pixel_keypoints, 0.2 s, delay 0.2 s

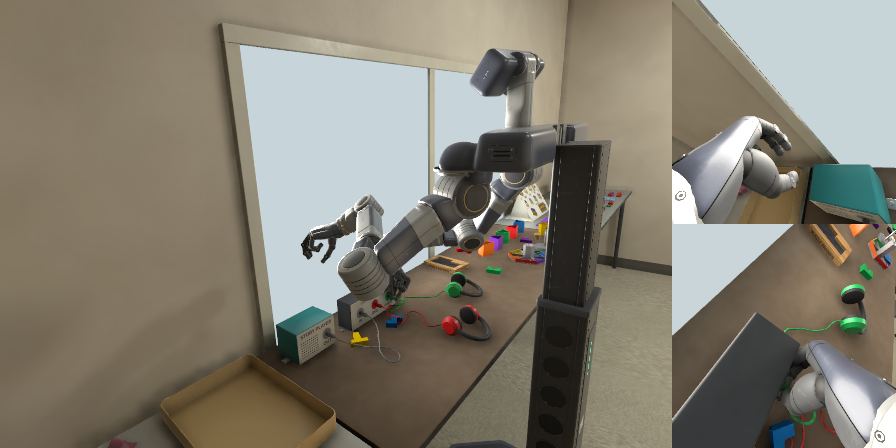R 231 294 1471, -17 99 0, 71 13 70, 6, tips 12 37 124, 25 58 126, 6 56 126, -10 43 56, -22 41 51. L -61 104 1154, -27 91 32, 94 32 -14, 31, tips 15 -24 124, 24 -70 125, 6 -70 125, -10 -40 66, -21 -39 59. Base. Camera 1489, -7 -97 -25

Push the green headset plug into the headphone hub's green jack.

R558562505552606509553606503t510544473i494474487m499478486r500500500l500500500 L489496501488552500472542501t500501500i499500500m500500500r500500500l500500500 B499500500
